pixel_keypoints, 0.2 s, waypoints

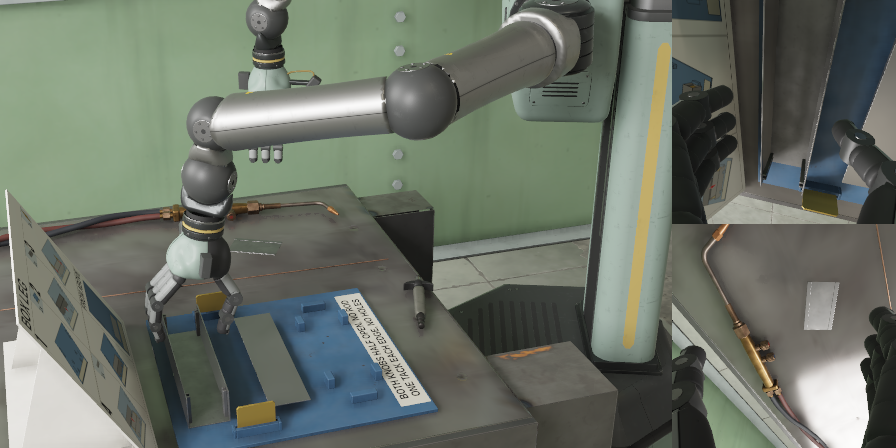R -120 -158 1942, 1 91 42, -11 42 -90, 126, tips 0 -75 145, 23 74 147, 0 74 147, -23 74 147. L -214 147 1518, -16 92 36, 94 3 33, 79, tips 0 50 145, 23 -48 147, 0 -47 147, -23 -48 147. Base. Camera 1330, -1 -91 -42

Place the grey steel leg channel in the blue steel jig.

R433282500 L365553505384662504328662507t500490500i500508500m500507500r500508500 B500500500
